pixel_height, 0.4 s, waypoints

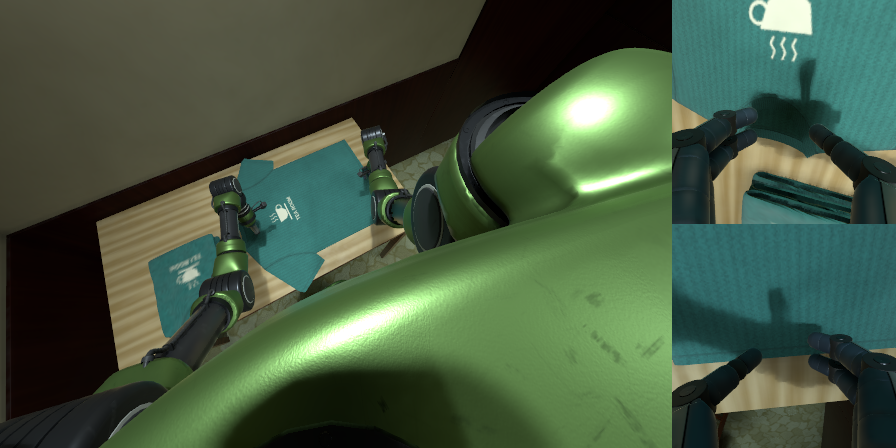R 162 893 559, -4 100 7, -51 -8 86, 43, tips 0 -30 144, 12 31 146, -12 31 146. L -340 863 344, -11 98 18, 49 21 -85, 49, tips 0 33 145, 12 -33 146, -12 -33 146. Base. Camera 975, 0 93 36, 100 0 0

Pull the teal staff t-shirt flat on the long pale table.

R372184070501501500502t500498501i500500501m500500501 L254230093504500502492t500499501i500502500m500502500
